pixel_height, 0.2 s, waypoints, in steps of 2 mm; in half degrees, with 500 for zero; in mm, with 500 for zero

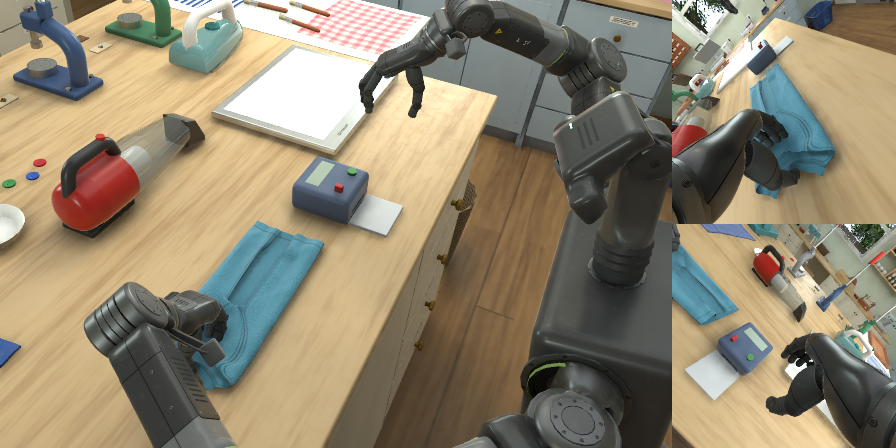R 146 577 994, 0 100 0, -99 0 13, 65, tips 15 7 124, 21 87 126, 4 87 125, -12 88 122, -28 90 109. L -142 752 555, 2 100 7, -39 7 -92, 51, tips 15 -13 124, 21 -79 125, 4 -80 125, -12 -79 122, -27 -80 109. Camera 1649, 5 66 75, 100 -7 0

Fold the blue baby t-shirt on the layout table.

R390107536t500500500i500500500m500500500r500500500l500500500 L204349446501500499479t500488500i500511500m500511500r500507500l500505500
